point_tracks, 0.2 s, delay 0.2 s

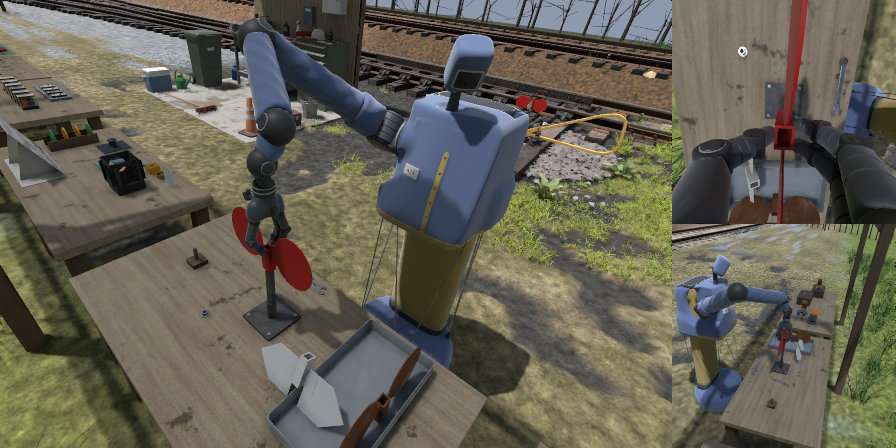R -198 65 1015, -6 82 57, 68 -38 62, 20, tips 0 -21 176, 15 21 177, -15 21 178. Base. Camera 945, 6 -82 -56
0: (264.5, 210.7, 0.947)
1: (261.3, 248.4, 1.003)
2: (272.3, 242.6, 1.027)
3: (0.000, -0.021, 0.176)
4: (0.015, 0.021, 0.177)
5: (-0.015, 0.021, 0.178)
base: (0.000, 0.000, 0.000)

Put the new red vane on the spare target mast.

0: (265.7, 231.9, 0.986)
1: (264.6, 265.9, 1.047)
2: (271.2, 262.1, 1.062)
3: (0.000, 0.004, 0.165)
4: (0.015, 0.002, 0.170)
5: (-0.015, 0.001, 0.170)
